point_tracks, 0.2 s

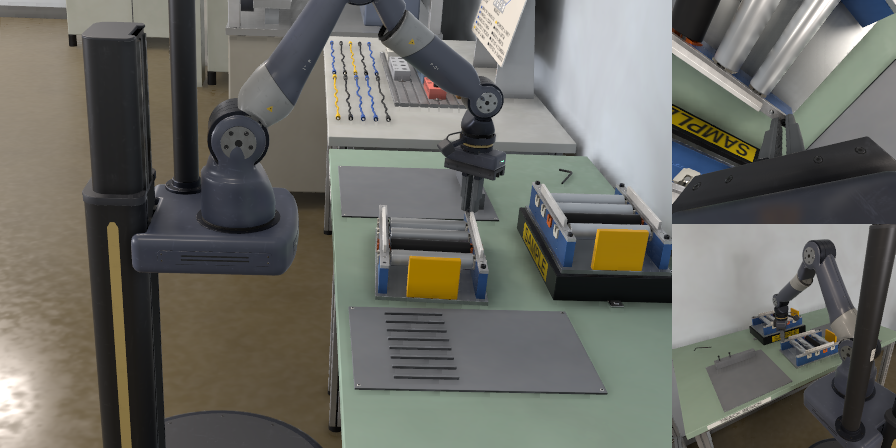R 270 -38 1820, -4 92 40, -80 -27 53, 9. Base. Camera 756, 4 -92 -40
0: (475.4, 147.7, 1.772)
1: (475.4, 206.1, 1.813)
2: (463.0, 202.4, 1.828)
base: (0.000, 0.000, 0.000)

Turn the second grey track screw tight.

0: (475.1, 148.4, 1.773)
1: (473.1, 206.4, 1.815)
2: (464.6, 203.6, 1.827)
